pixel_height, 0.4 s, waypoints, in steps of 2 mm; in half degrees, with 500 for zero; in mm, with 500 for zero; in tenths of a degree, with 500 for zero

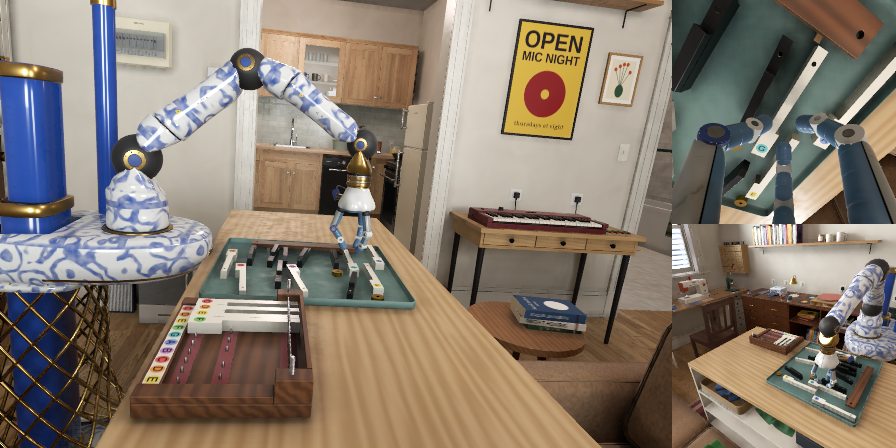R 67 288 1072, 0 100 0, 100 0 9, 29, tips 0 -23 146, 19 12 147, -20 11 146. Base. Camera 1209, 2 22 98, 100 -8 0

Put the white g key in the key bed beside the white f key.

R352250452500500500500t500500500i500500499m500500500
